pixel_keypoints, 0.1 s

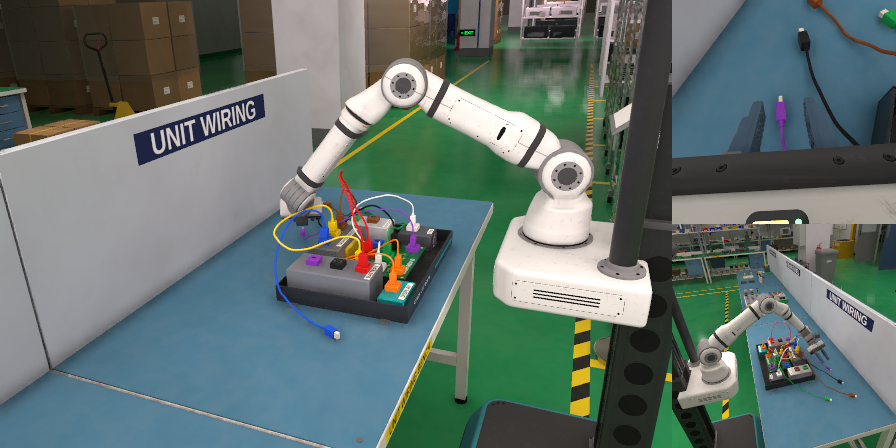R -93 -20 1615, 0 24 97, 100 -5 1, 38. Base. Camera 636, -4 -93 -37

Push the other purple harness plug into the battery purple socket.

R465475503458492503477490503
